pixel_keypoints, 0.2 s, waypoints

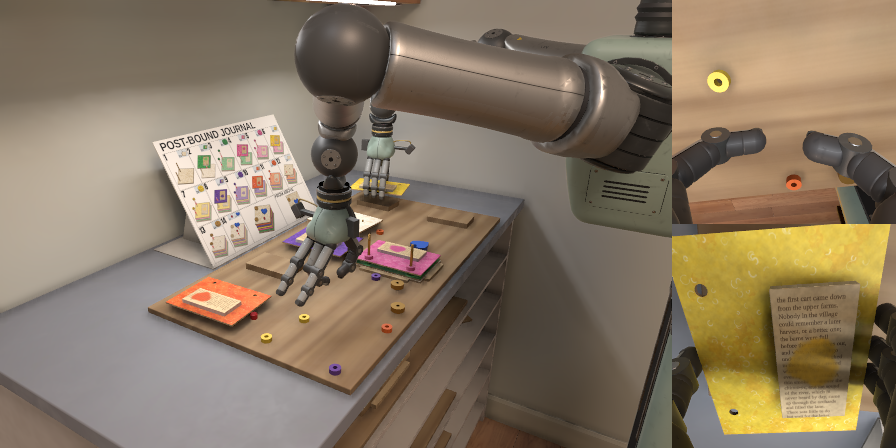R 128 -112 1494, -1 93 37, -32 34 -88, 112, tips 0 -66 146, 23 68 148, 0 63 147, -23 63 147. L -5 102 928, -1 93 37, 70 -26 67, 23, tips 0 21 129, 23 -102 129, 0 -19 131, -23 -100 131. Base. Camera 1373, 1 -93 -37

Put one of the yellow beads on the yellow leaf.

R544381500548433496538451505t500503501i500500500m500498500r500498501 L472509467482596472463612465t500500500i500500500m500500500r500497498 B500500500
